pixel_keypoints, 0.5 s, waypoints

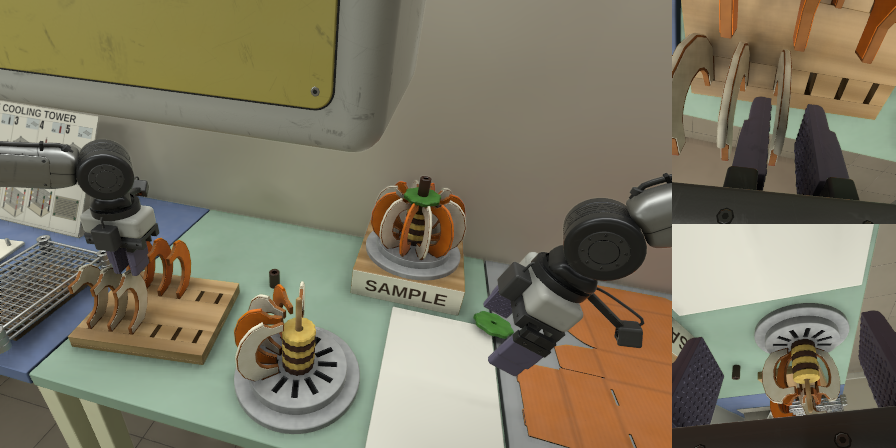R 223 143 526, -38 74 55, -26 49 -83, 94. L -351 66 676, -5 85 52, 99 11 -7, 20. Base. Camera 577, 6 -85 -52

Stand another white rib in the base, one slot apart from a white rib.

R728568500 L285495532311584529288580528 B500500500
